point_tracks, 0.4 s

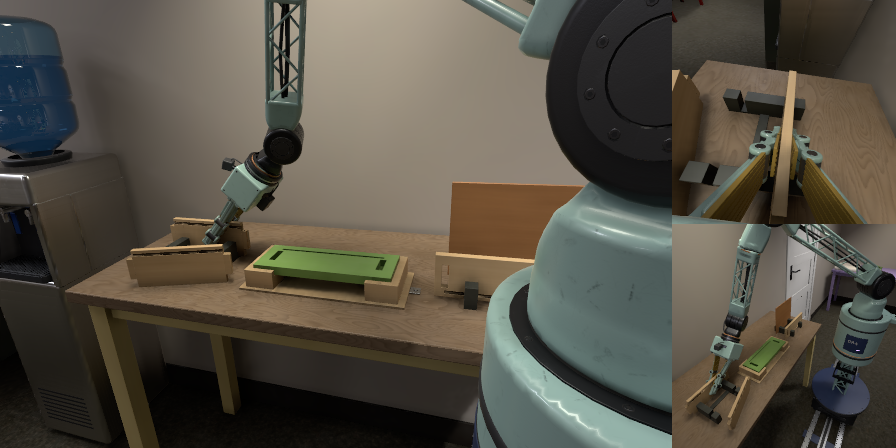R -317 36 1058, -60 65 46, 30 -35 89, 12. Camera 431, -5 -94 -34
0: (235.4, 205.7, 1.003)
1: (209.4, 239.2, 1.044)
2: (216.4, 234.6, 1.072)

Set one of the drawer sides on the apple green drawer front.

0: (234.1, 196.2, 0.995)
1: (209.2, 229.5, 1.041)
2: (213.7, 226.7, 1.059)
